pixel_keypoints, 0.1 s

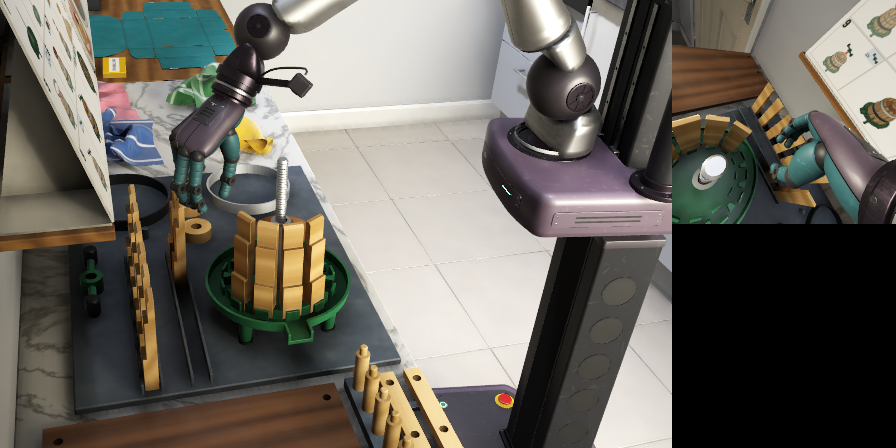R -175 -39 1120, -5 84 54, -66 37 -65, 32, tips 15 23 124, 24 70 125, 7 70 125, -10 40 66, -21 39 59. Base. Camera 791, 7 -84 -54

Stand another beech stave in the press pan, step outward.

R351341533372449526333459537t499500500i500500500m500500500r500500500l500500500
